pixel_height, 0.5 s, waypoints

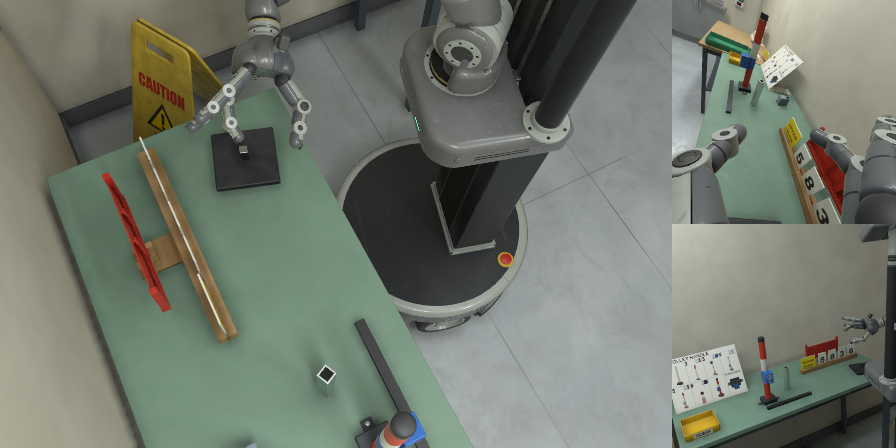R -107 1032 623, 1 28 -96, -92 -38 -12, 86, tips 0 -63 176, 30 120 161, 0 46 178, -30 120 161. Base. Camera 1310, 2 92 40, 100 -2 0

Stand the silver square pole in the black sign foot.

R279193269524475503469t500519500i500504496m500485500r500504496 B500500500
